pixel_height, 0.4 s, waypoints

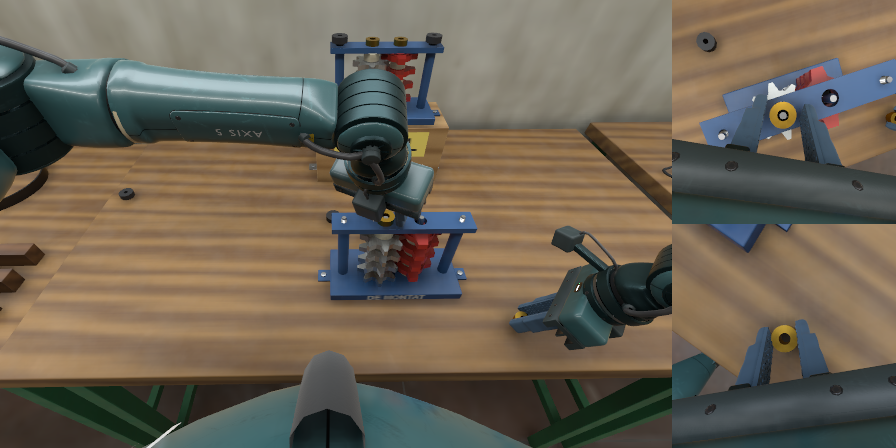R 291 457 243, -31 91 28, 68 1 74, 25. L 74 325 338, 21 90 37, 87 0 -49, 35. Base. Camera 480, 0 72 70, 100 0 0

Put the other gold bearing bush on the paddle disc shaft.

R526313032500500500475 L375212167500498500500 B500500500
